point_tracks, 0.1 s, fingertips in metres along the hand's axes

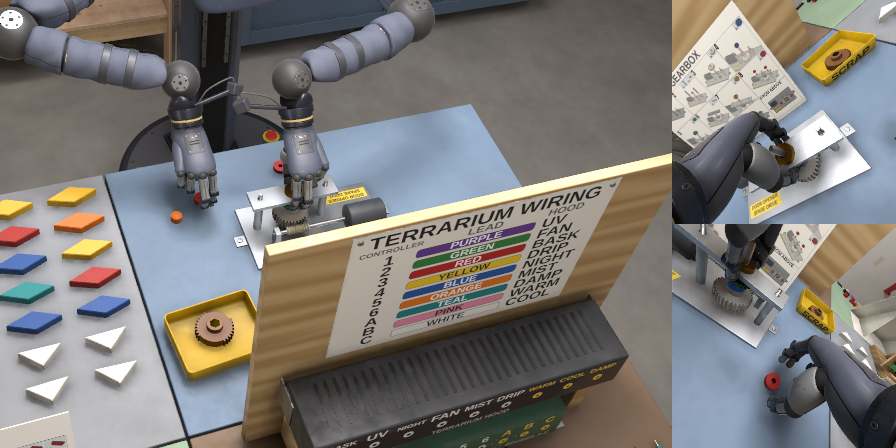R -262 -70 1981, -13 62 78, 35 76 -55, 54, tips 15 12 124, 24 81 126, 6 81 125, -10 40 66, -21 39 60. L -81 -60 1936, -13 63 77, -36 -75 56, 39, tips 15 -18 124, 23 -73 125, 6 -72 125, -10 -43 56, -22 -42 51. Camera 1571, 13 -62 -78
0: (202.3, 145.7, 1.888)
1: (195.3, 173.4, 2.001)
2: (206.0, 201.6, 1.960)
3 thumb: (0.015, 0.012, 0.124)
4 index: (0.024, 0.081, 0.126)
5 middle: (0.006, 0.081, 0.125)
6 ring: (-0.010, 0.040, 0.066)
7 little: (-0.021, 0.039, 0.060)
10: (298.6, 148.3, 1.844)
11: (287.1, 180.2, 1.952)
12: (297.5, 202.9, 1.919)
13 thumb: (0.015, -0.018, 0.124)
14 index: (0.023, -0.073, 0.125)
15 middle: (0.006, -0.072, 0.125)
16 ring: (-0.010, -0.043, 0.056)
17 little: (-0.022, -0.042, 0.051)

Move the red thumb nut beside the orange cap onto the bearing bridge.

0: (202.2, 145.8, 1.888)
1: (195.9, 175.2, 1.998)
2: (205.3, 199.9, 1.963)
3 thumb: (0.015, 0.016, 0.124)
4 index: (0.024, 0.076, 0.126)
5 middle: (0.006, 0.077, 0.125)
6 ring: (-0.010, 0.040, 0.065)
10: (298.5, 148.6, 1.844)
11: (287.0, 180.3, 1.953)
12: (297.6, 203.5, 1.920)
14 index: (0.023, -0.075, 0.125)
15 middle: (0.006, -0.074, 0.125)
